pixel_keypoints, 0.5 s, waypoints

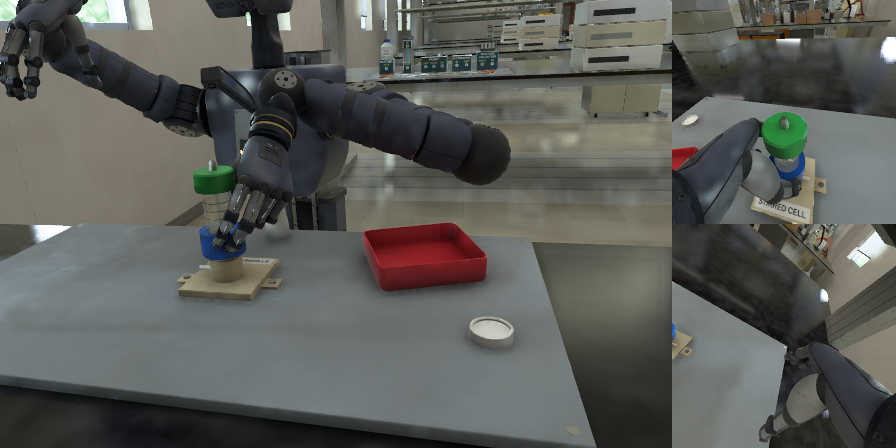R -395 -201 729, 6 94 35, -39 34 -86, 96, tips 15 -12 123, 21 106 124, 4 106 125, -13 107 122, -28 104 102. L -146 11 654, -46 88 15, -31 -31 90, 50, tips 16 -14 124, 24 -79 125, 7 -79 125, -10 -42 57, -22 -41 52. Camera 301, -6 -94 -35

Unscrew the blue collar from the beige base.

R208156501261285501193297501 L428386507384496509395527494t499507500i500493500m500494500r500501503l501502503
